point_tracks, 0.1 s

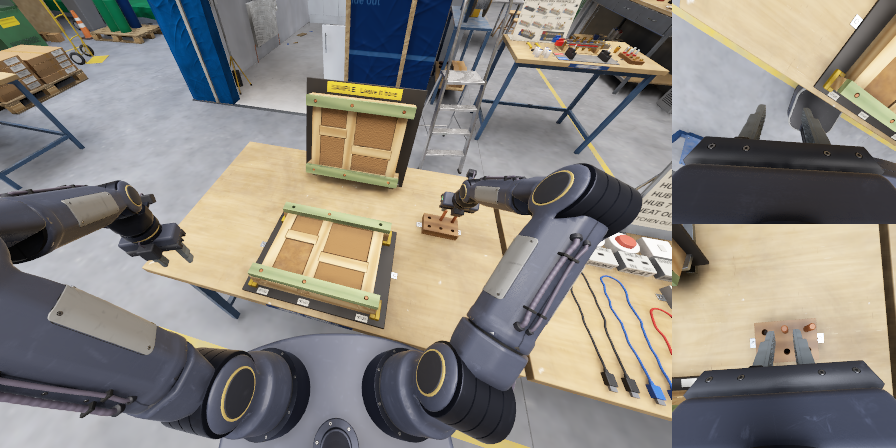R 426 -56 867, 13 16 98, 97 20 -16, 25. L -421 94 609, 0 61 79, 98 -16 12, 51. Base. Head 0 53. Camera 773, 0 -61 -80
0: (461.0, 199.7, 0.749)
1: (441.7, 207.0, 0.870)
2: (454.2, 209.3, 0.863)
10: (146.2, 232.6, 0.513)
11: (190.1, 256.2, 0.613)
12: (161.4, 261.0, 0.604)
base: (0.000, 0.000, 0.000)
head: (0.000, 0.918)

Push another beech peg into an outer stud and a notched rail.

0: (458.7, 201.4, 0.766)
1: (440.1, 208.3, 0.887)
2: (452.4, 210.6, 0.880)
10: (146.3, 232.5, 0.513)
11: (190.2, 256.1, 0.613)
12: (161.5, 261.0, 0.604)
